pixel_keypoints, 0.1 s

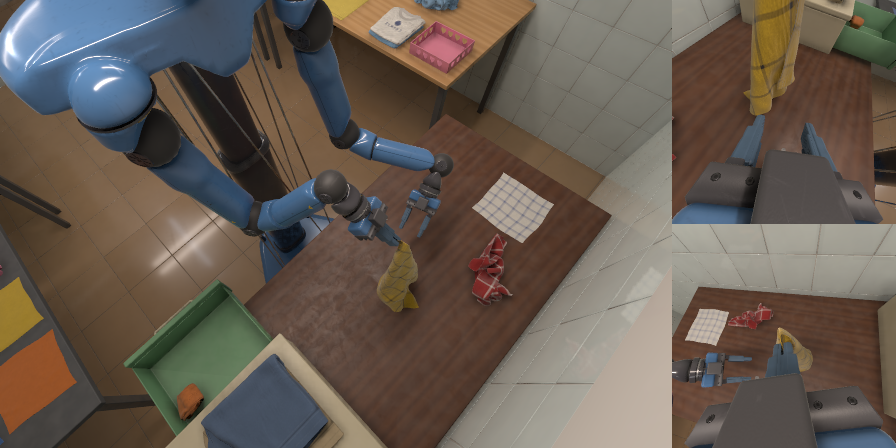R 143 41 864, 69 55 47, -43 83 -35, 2. L 247 17 1132, -36 89 27, -86 -43 27, 54. Base. Camera 1232, -8 -42 -90

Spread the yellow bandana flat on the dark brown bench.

R524482500558515501553530498 L588468498564512493578523497 B500500500
